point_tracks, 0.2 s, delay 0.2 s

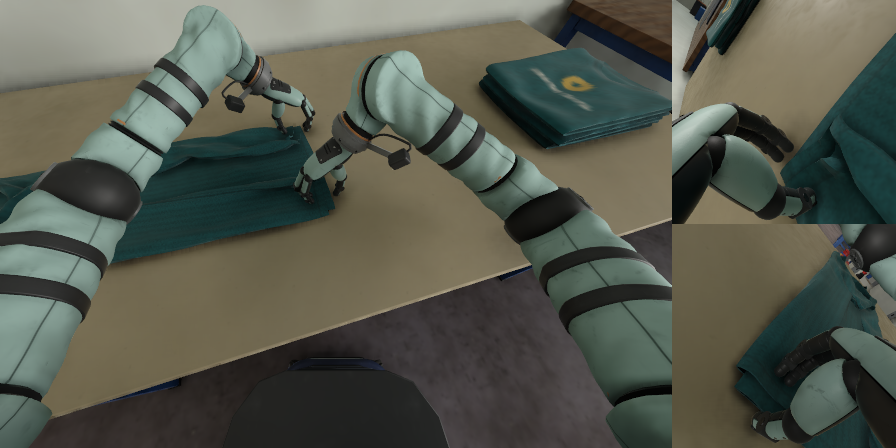R -24 -56 428, 0 49 87, -96 24 -14, 38, tips 13 14 104, 17 65 105, 3 65 105. L -95 -223 521, -2 43 90, -96 24 -14, 38, tips 13 -14 104, 18 -65 105, 3 -65 105. Base. Head 0 40. Camera 361, 0 -49 -87
0: (318.7, 143.1, 0.323)
1: (336.9, 190.2, 0.432)
2: (307.7, 196.9, 0.424)
3: (0.013, 0.014, 0.104)
4: (0.017, 0.065, 0.105)
5: (0.003, 0.065, 0.105)
10: (284.7, 74.0, 0.413)
11: (281.7, 129.3, 0.518)
12: (306.1, 124.8, 0.525)
13: (0.013, -0.014, 0.104)
14: (0.018, -0.065, 0.105)
15: (0.003, -0.065, 0.105)
base: (0.000, 0.000, 0.000)
head: (0.000, 0.698)

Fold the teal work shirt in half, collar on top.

0: (318.4, 144.3, 0.325)
1: (336.7, 190.9, 0.434)
2: (307.6, 197.6, 0.426)
4: (0.018, 0.064, 0.105)
10: (284.7, 75.9, 0.416)
11: (281.5, 130.5, 0.521)
12: (306.2, 125.9, 0.529)
13: (0.013, -0.013, 0.105)
